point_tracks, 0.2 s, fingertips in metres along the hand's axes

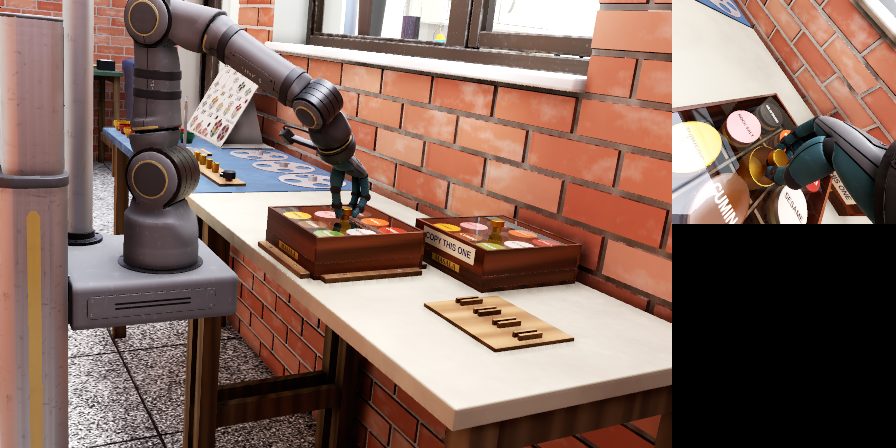R 18 -23 1265, -11 96 26, 71 -11 70, 18, tips 13 24 104, 18 56 105, 4 53 105. Base. Camera 1175, 9 -96 -25
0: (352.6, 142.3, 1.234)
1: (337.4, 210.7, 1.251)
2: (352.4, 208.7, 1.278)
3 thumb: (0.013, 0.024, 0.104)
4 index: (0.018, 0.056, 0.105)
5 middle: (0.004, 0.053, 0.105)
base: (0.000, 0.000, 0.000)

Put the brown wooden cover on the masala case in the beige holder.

0: (353.1, 139.7, 1.233)
1: (337.3, 208.3, 1.250)
2: (353.2, 206.2, 1.278)
3 thumb: (0.013, 0.022, 0.104)
4 index: (0.018, 0.057, 0.105)
5 middle: (0.004, 0.054, 0.105)
